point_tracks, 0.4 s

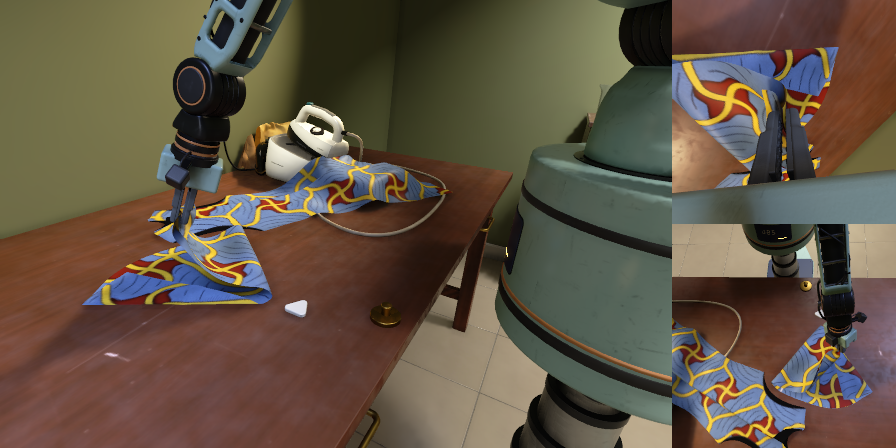R -261 6 627, -36 86 37, -90 -22 -37, 5. Camera 1150, 4 -92 -40
0: (192.5, 159.4, 0.583)
1: (184.3, 228.0, 0.631)
2: (168.5, 224.8, 0.622)

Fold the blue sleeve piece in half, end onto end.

0: (156.2, 210.2, 0.589)
1: (146.6, 272.4, 0.639)
2: (129.7, 267.8, 0.630)
